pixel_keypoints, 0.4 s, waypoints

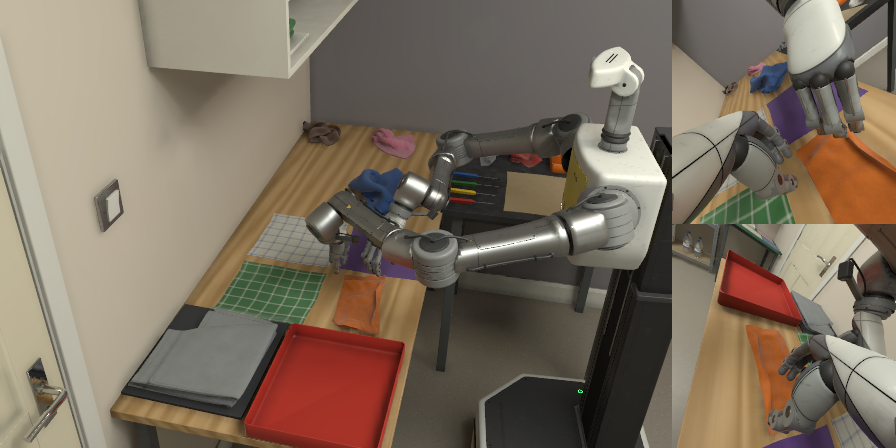R 140 117 1920, 0 85 53, -77 34 -54, 54, tips 13 16 134, 25 86 136, 6 86 135, -11 86 132. L 9 115 1925, 0 85 53, -24 51 -82, 24, tips 15 -30 135, 25 -71 135, 6 -71 135, -11 -71 132. Base. Camera 1195, 0 -85 -53

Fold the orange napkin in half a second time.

R548509496554556496539570497t501505500i500494500m500495500r500495500 L503510495501572493505555498t499507500i500493500m500493500r500492500 B500500500
